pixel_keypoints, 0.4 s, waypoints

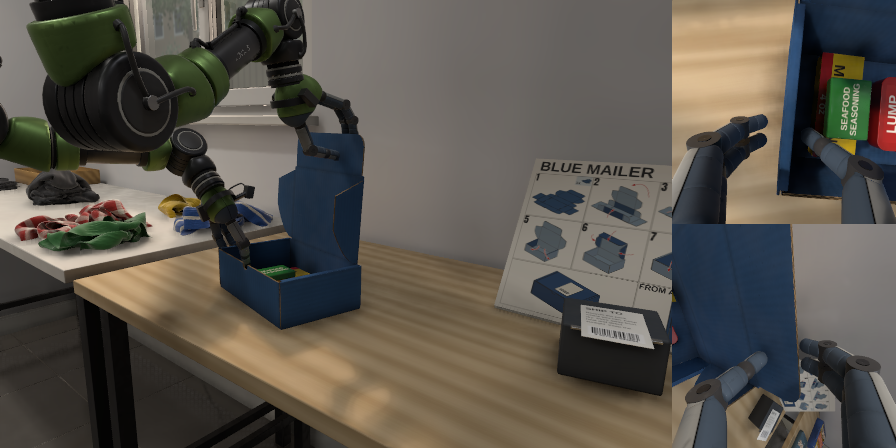R 8 -152 869, 63 51 58, 51 -84 19, 36, tips 0 -27 146, 12 25 146, -12 26 147. L -200 66 981, 27 88 39, 59 17 -79, 36, tips 0 27 145, 12 -26 146, -12 -26 147. Base. Camera 330, 1 -98 -21

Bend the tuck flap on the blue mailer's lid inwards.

R459310500497392500510359499t500505500i500496500m500495500 L382469500408550502398542497t500496501i500504501m500506500 B500500500
